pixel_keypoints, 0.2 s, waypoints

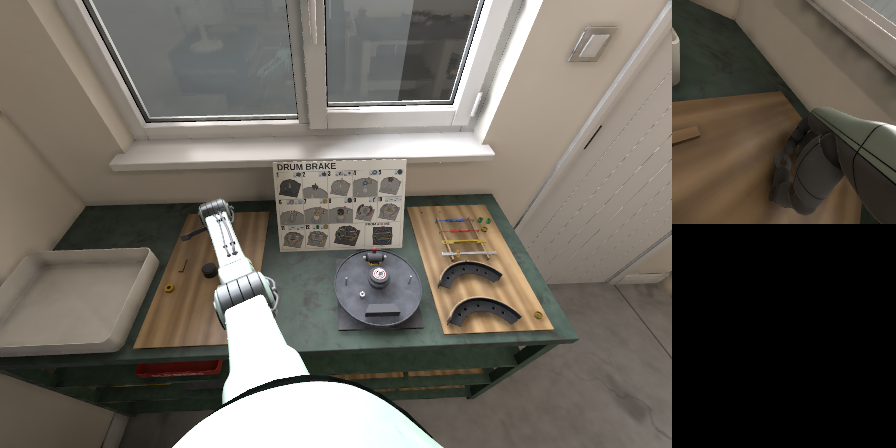R -408 53 1029, 0 67 74, -49 -65 58, 12, tips 22 33 129, 23 77 131, 8 52 89, -13 48 79. Base. Head -14 48. Camera 804, 0 -67 -74

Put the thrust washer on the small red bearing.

R374487501386524504385518498t501503499i501496499m500500497r500500497 B500500500
